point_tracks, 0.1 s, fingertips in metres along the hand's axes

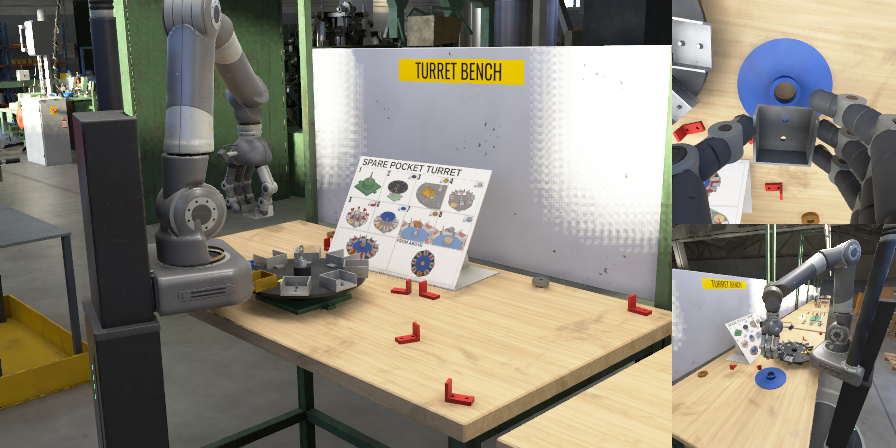R -210 -50 2025, 2 97 23, -72 -14 68, 55, tips 0 -39 176, 30 31 177, 0 40 178, -30 39 178. Base. Camera 1450, -3 -97 -23
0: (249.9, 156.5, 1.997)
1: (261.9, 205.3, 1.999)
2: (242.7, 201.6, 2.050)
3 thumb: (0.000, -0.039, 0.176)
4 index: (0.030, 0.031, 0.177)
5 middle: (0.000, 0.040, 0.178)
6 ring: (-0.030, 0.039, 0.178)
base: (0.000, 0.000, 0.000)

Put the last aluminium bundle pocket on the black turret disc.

0: (260.9, 159.0, 2.004)
1: (270.1, 207.5, 2.009)
2: (256.3, 204.1, 2.054)
3 thumb: (0.000, -0.028, 0.174)
4 index: (0.030, 0.032, 0.178)
5 middle: (0.000, 0.030, 0.177)
6 ring: (-0.030, 0.030, 0.177)
